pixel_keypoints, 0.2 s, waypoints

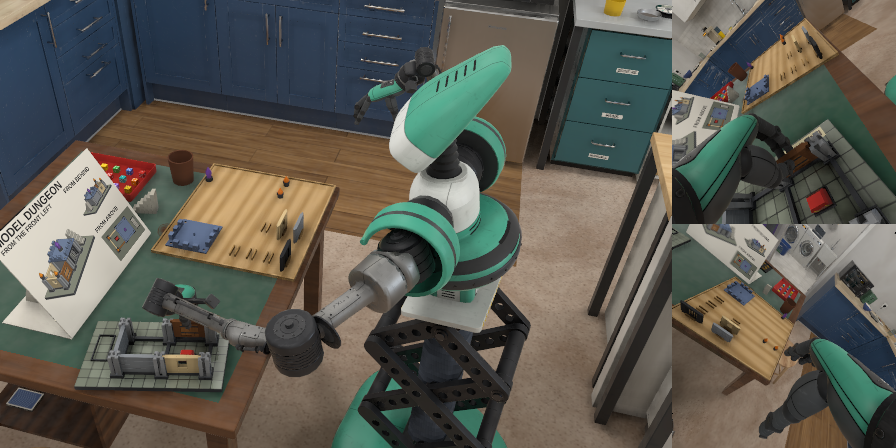R 117 -281 1864, -5 78 63, -97 -18 15, 96, tips 15 -12 123, 21 106 124, 4 106 125, -13 107 122, -28 104 102. L -347 229 1568, -3 75 66, -3 66 -75, 5, tips 15 -38 123, 24 -58 125, 6 -58 125, -10 -42 56, -22 -42 51. Base. Camera 1255, 4 -78 -62

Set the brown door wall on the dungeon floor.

R545291500561354500521344500t500500500i500500500 L348595504353651505354642502t500499500i500501499m500500500r500501501l501501501 B500500501
